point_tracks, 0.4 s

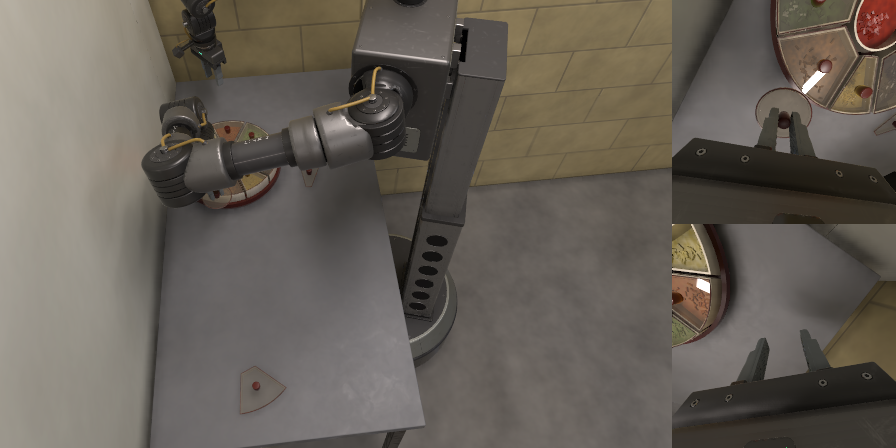R -377 -454 1643, 1 54 84, -72 -58 38, 44. L -319 -83 1408, 0 54 84, 82 -48 31, 16. Base. Camera 1257, 0 -54 -84
0: (204.8, 44.0, 1.542)
1: (219.6, 81.1, 1.631)
2: (206.5, 71.2, 1.655)
10: (205.4, 162.8, 1.308)
11: (220.9, 188.5, 1.414)
12: (208.7, 194.9, 1.403)
base: (0.000, 0.000, 0.000)

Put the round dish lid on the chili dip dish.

0: (205.0, 44.1, 1.542)
1: (219.9, 81.2, 1.630)
2: (206.7, 71.2, 1.655)
10: (212.0, 126.3, 1.373)
11: (223.5, 154.8, 1.477)
12: (217.0, 158.0, 1.471)
